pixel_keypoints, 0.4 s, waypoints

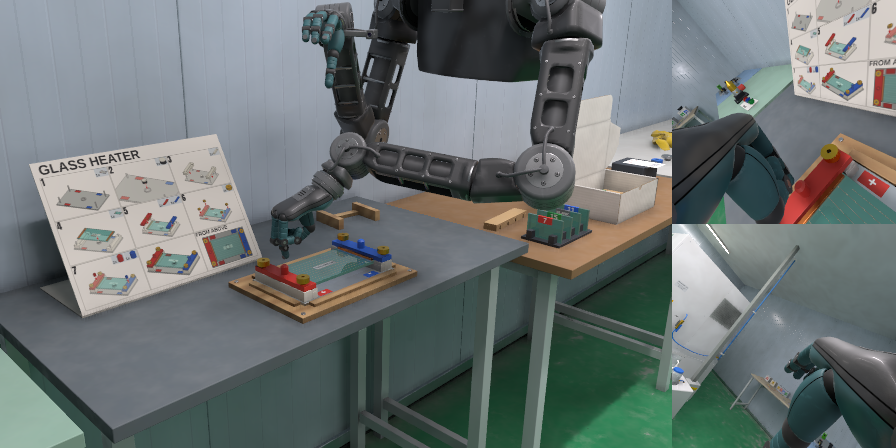R -19 -294 1201, -11 89 -45, -10 -46 -88, 96, tips 15 -12 123, 21 106 124, 4 106 125, -13 107 122. L -93 55 1280, -12 96 25, 89 0 45, 0, tips 23 -46 81, 17 -49 125, 6 -43 75, -10 -40 67. Base. Camera 546, 0 -95 -31

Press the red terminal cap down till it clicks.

R496181500 L457460503t499501500i500502499m500500500r500500499 B500500500
